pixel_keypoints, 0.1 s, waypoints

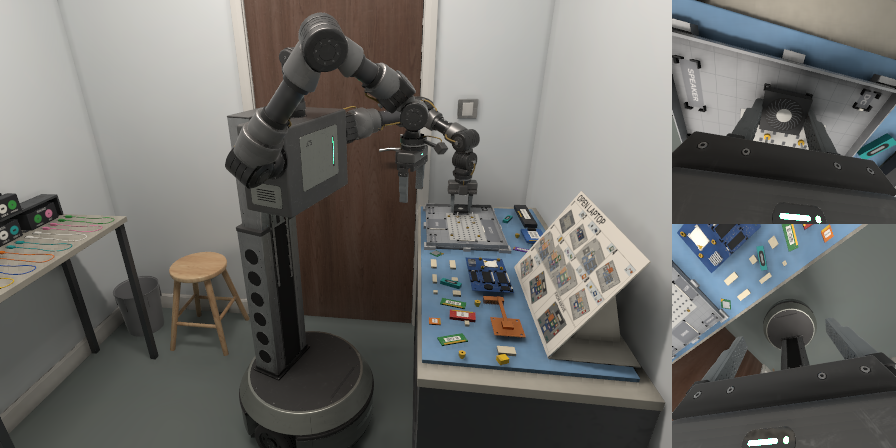R 211 -92 1185, 4 91 40, -50 37 -78, 110. L 513 -61 1753, 4 92 40, 98 3 -17, 55. Base. Camera 1509, -4 -91 -40

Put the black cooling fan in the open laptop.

R576386500 L625437500630479501615478500
